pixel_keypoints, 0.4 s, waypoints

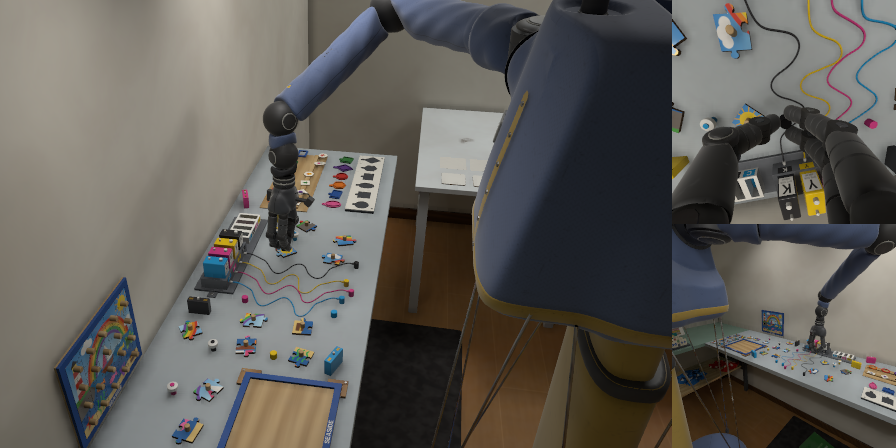R -144 50 1727, -3 87 48, -38 44 -82, 4, tips 0 -16 177, 15 9 178, -15 12 178. Base. Camera 1842, 1 -85 -53

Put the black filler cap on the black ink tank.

R417445503420500501416504505t500505498i500496498m500497499 B500500500
